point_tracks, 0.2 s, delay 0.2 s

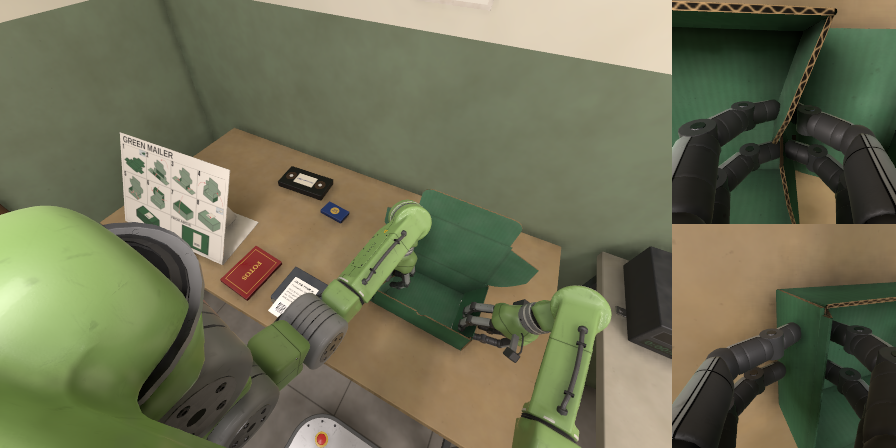R 349 263 725, -31 46 84, -81 -59 3, 16, tips 19 7 142, 18 39 147, -18 37 145, -18 -6 144. L 158 152 836, -1 64 77, -85 -40 33, 0, tips 18 4 145, 18 -10 141, -18 -7 140, -18 7 140. Base. Camera 780, 0 -64 -77
0: (517.0, 321.3, 0.625)
1: (482.9, 334.3, 0.725)
2: (471.0, 325.6, 0.726)
3: (0.019, 0.007, 0.142)
4: (0.018, 0.039, 0.147)
5: (-0.018, 0.037, 0.145)
6: (-0.018, -0.006, 0.144)
10: (397.9, 253.0, 0.744)
11: (387.4, 275.0, 0.839)
12: (393.9, 278.3, 0.833)
13: (0.018, 0.004, 0.145)
14: (0.018, -0.010, 0.141)
15: (-0.018, -0.007, 0.140)
16: (-0.018, 0.007, 0.140)
base: (0.000, 0.000, 0.000)

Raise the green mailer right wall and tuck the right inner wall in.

0: (506.5, 320.9, 0.642)
1: (477.8, 335.9, 0.739)
2: (468.8, 329.9, 0.742)
3: (0.019, 0.008, 0.141)
4: (0.018, 0.042, 0.147)
5: (-0.018, 0.043, 0.148)
10: (398.3, 253.2, 0.744)
11: (388.0, 275.4, 0.840)
12: (394.4, 278.6, 0.833)
13: (0.018, -0.011, 0.136)
14: (0.018, 0.006, 0.133)
15: (-0.018, 0.005, 0.134)
16: (-0.018, -0.005, 0.134)
